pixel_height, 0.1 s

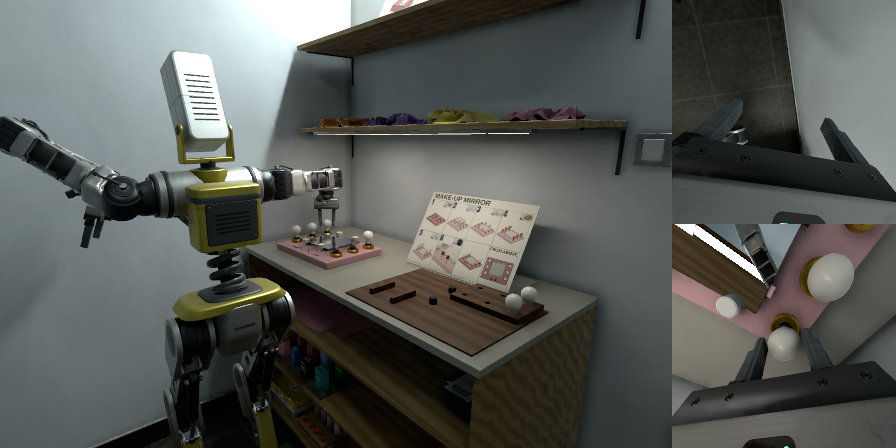R -46 408 1779, 0 100 0, -99 0 12, 48. L -798 325 1226, -33 94 -9, -27 0 96, 110. Base. Camera 493, 0 22 97, 100 1 0

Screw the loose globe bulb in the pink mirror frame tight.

R326223085499493500496 L090238169500500500500 B500500500
